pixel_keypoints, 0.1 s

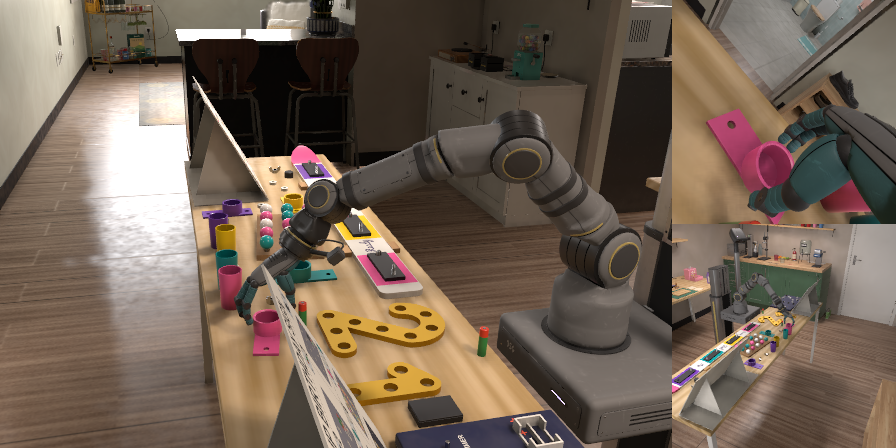R -113 153 1126, -2 93 37, -95 9 -30, 55, tips 13 5 105, 18 73 105, 3 73 105. Base. Camera 589, 2 -93 -36

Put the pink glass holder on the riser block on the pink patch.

R431541502451635500413642503t500505500i500495500m500495500 B500500500
